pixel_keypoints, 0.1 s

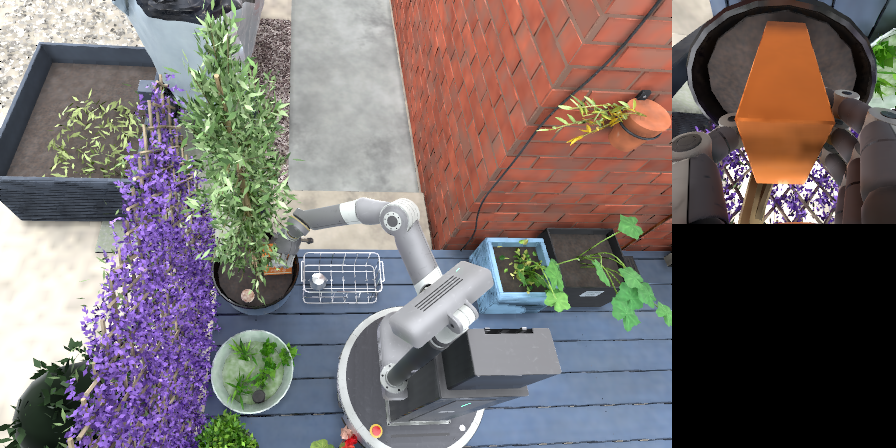R -240 125 1789, -41 48 78, 10 87 -48, 52, tips 0 -39 176, 30 36 178, 0 36 178, -30 36 178. Camera 2032, 9 -49 -87

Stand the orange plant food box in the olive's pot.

R451526506441536504441554508t500523493i500486497m500487497r500487497
